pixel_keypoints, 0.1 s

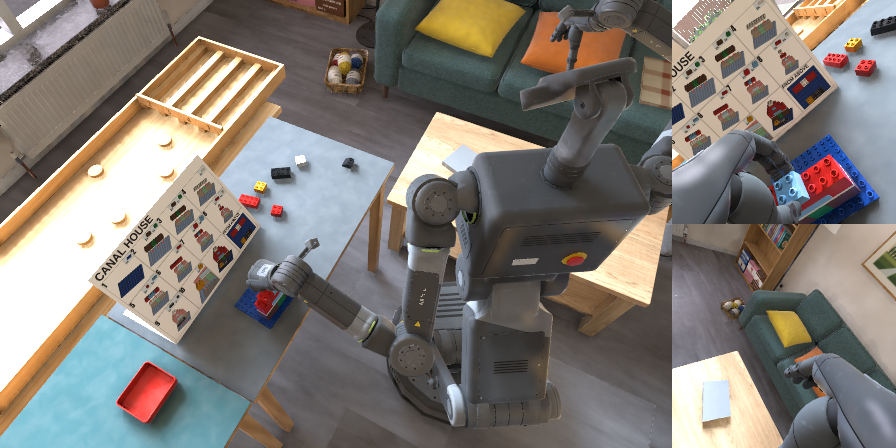R 579 -439 1171, 4 53 85, -5 -85 53, 96, tips 15 -12 123, 21 106 124, 4 106 125, -13 107 122, -28 104 102. L -167 158 1203, 4 52 85, 84 45 -31, 25, tips 15 -27 124, 24 -67 125, 6 -67 125, -10 -42 56, -22 -41 51. Base. Camera 1207, -4 -53 -85

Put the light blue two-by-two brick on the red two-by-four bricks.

R744178500732265500717221500 L428558501441593502431584499t501496499i499501500m500502500r500501500l500500500 B500500500
